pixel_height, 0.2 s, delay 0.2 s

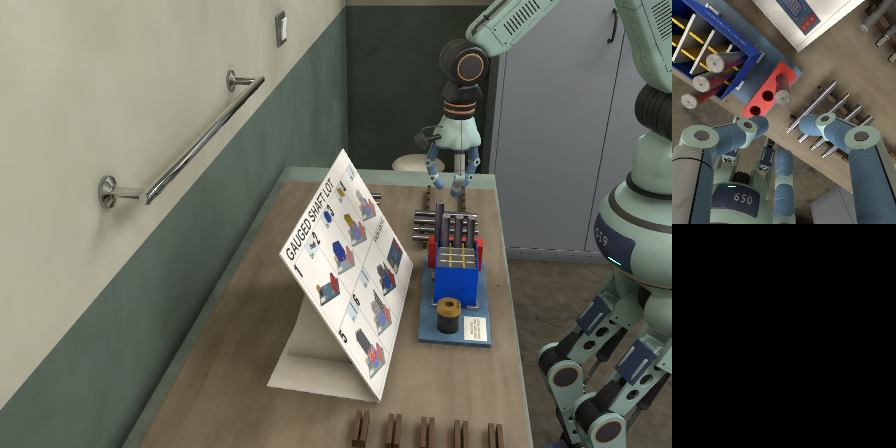R 223 549 1176, -2 100 1, -2 -1 100, 34, tips 0 -25 146, 22 12 147, -22 13 146. Base. Camera 750, -1 47 88, 100 3 0

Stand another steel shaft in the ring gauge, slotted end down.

R450178166500511498501t500500500i500501499m500500500 B500500500
